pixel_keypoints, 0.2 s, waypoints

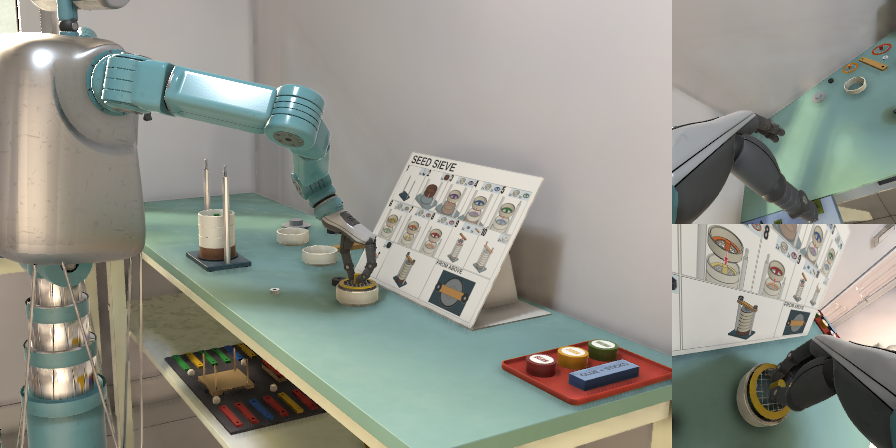R 44 106 1654, 0 98 21, 85 11 -51, 6, tips 15 36 124, 24 56 125, 6 58 125. L -562 -288 2133, 0 98 21, -72 15 -68, 96, tips 15 12 123, 24 -106 124, 7 -106 125. Base. Camera 1273, 0 -98 -21

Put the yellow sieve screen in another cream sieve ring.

R521495501516577500524578502t501508498i499496499m500497499 L290273500t500500500i500500500m500500500
